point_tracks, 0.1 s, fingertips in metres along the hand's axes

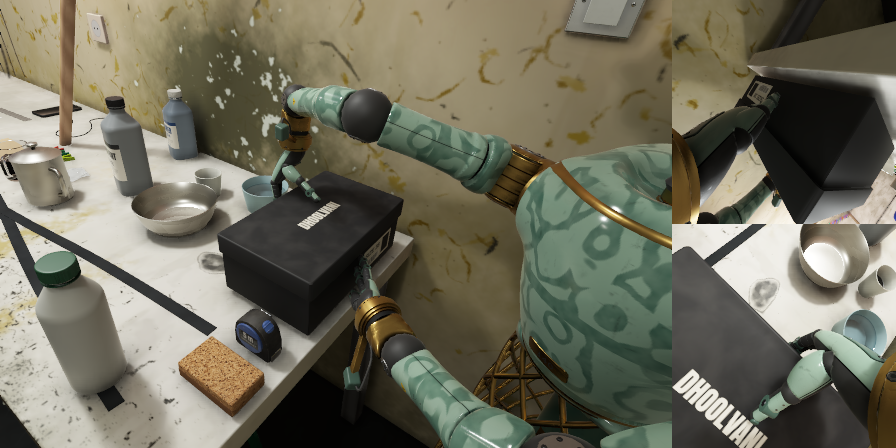R -76 -35 747, 42 91 7, -73 29 62, 81, tips 13 -11 103, 17 85 105, 3 87 105. L -16 82 609, -82 -40 40, -51 21 -84, 25, tips 47 -87 62, 22 -121 81, 3 -130 84. Camera 1235, 7 -84 -54
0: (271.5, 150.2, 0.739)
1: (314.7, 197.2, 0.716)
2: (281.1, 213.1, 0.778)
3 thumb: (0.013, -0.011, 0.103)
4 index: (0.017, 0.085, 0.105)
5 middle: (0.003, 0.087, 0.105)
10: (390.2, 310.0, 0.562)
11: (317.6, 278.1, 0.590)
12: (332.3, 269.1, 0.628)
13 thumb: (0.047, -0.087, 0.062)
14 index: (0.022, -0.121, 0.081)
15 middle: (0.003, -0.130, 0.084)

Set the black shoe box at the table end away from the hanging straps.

0: (271.1, 155.1, 0.742)
1: (312.6, 202.3, 0.721)
2: (282.9, 216.7, 0.777)
3 thumb: (0.013, -0.010, 0.103)
4 index: (0.018, 0.074, 0.107)
5 middle: (0.004, 0.085, 0.105)
10: (385.8, 312.8, 0.568)
11: (315.8, 280.3, 0.600)
12: (325.3, 273.9, 0.625)
13 thumb: (0.047, -0.088, 0.062)
14 index: (0.022, -0.122, 0.080)
15 middle: (0.003, -0.120, 0.094)
